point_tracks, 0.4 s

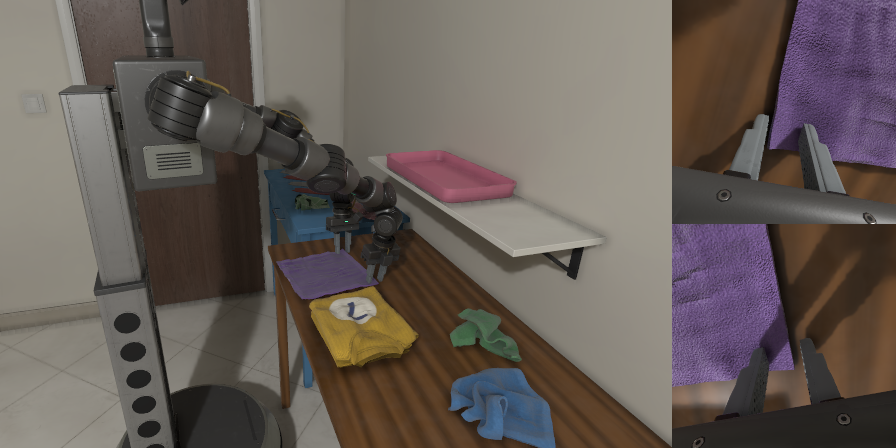R 123 171 1382, -15 86 49, 90 -9 43, 31. L 24 92 1568, 1 98 20, -90 9 -43, 30. Base. Camera 699, 1 -93 -38
0: (381.3, 245.1, 1.324)
1: (366.9, 277.9, 1.371)
2: (380.7, 275.6, 1.393)
10: (341.5, 215.8, 1.544)
11: (335.4, 249.4, 1.558)
12: (347.7, 247.7, 1.579)
base: (0.000, 0.000, 0.000)

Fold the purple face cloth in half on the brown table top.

0: (381.0, 246.8, 1.327)
1: (366.7, 279.4, 1.375)
2: (380.4, 277.1, 1.397)
10: (341.6, 217.5, 1.545)
11: (335.4, 251.1, 1.559)
12: (347.8, 249.4, 1.580)
base: (0.000, 0.000, -0.001)
